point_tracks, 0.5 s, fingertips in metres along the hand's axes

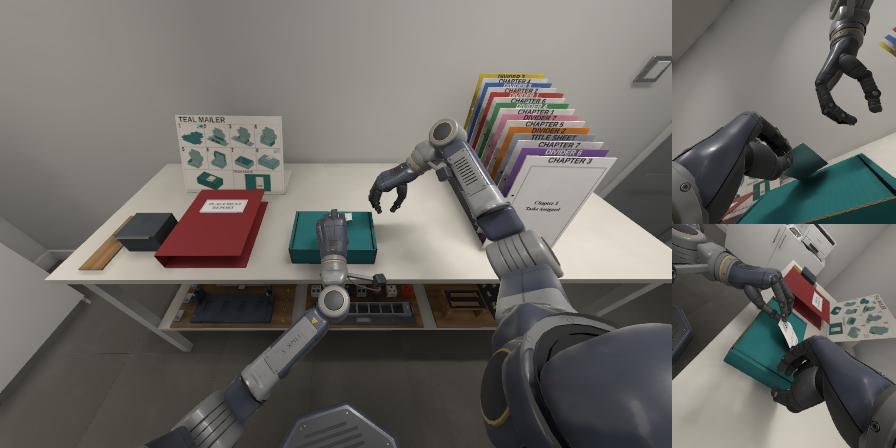R 147 -46 656, 0 72 70, -100 -2 2, 24, tips 15 27 124, 21 66 126, 4 66 125, -12 67 122, -27 69 109. L 11 -8 630, 5 -35 94, 9 93 35, 0, tips 15 -41 123, 20 -52 125, 4 -51 124, -12 -46 121, -27 -50 110. Base. Head -14 44. Camera 1372, 0 -72 -70
0: (392.4, 171.4, 0.573)
1: (392.6, 207.5, 0.656)
2: (377.6, 207.3, 0.657)
3 thumb: (0.015, 0.027, 0.124)
4 index: (0.021, 0.066, 0.126)
5 middle: (0.004, 0.066, 0.125)
6 ring: (-0.012, 0.067, 0.122)
7 little: (-0.027, 0.069, 0.109)
10: (337.4, 237.5, 0.518)
11: (339.2, 223.4, 0.634)
12: (338.6, 216.7, 0.627)
13 thumb: (0.015, -0.041, 0.123)
14 index: (0.020, -0.052, 0.125)
15 middle: (0.004, -0.051, 0.124)
16 ring: (-0.012, -0.046, 0.121)
17 little: (-0.027, -0.050, 0.110)
base: (0.000, 0.000, 0.000)
head: (-0.248, 0.771)

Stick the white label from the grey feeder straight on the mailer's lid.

4 index: (0.021, 0.067, 0.126)
10: (337.0, 249.8, 0.528)
11: (339.1, 236.2, 0.645)
12: (338.6, 229.6, 0.640)
13 thumb: (0.015, -0.051, 0.119)
14 index: (0.020, -0.044, 0.121)
15 middle: (0.005, -0.046, 0.120)
16 ring: (-0.012, -0.047, 0.121)
17 little: (-0.027, -0.051, 0.110)
head: (-0.247, 0.771)
